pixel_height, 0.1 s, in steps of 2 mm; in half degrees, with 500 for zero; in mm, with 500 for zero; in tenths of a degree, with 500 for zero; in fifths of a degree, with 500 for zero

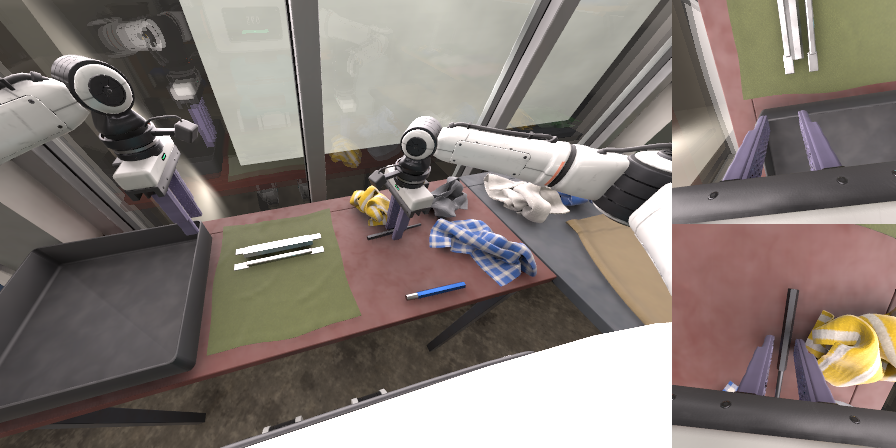R 155 462 384, 0 100 0, -30 0 95, 28. L -311 359 326, 1 100 0, 25 0 -97, 41. Base. Head -14 49. Camera 1276, 0 75 66, 100 0 0

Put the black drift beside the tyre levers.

R393229408500500500472 L191219459 B500500500
